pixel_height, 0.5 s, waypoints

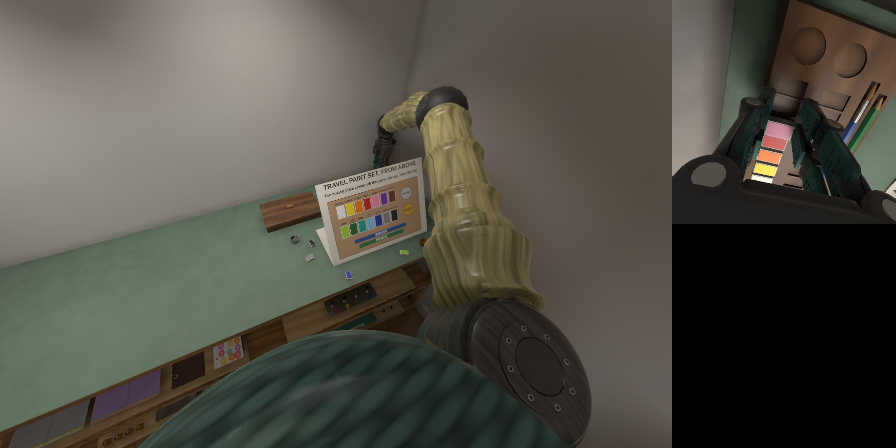R 224 677 997, 0 100 -1, 40 -1 -92, 29. Base. Head -33 48. Camera 726, 0 74 67, 100 0 0

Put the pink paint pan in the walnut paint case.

R379170038500500500492 B500500500
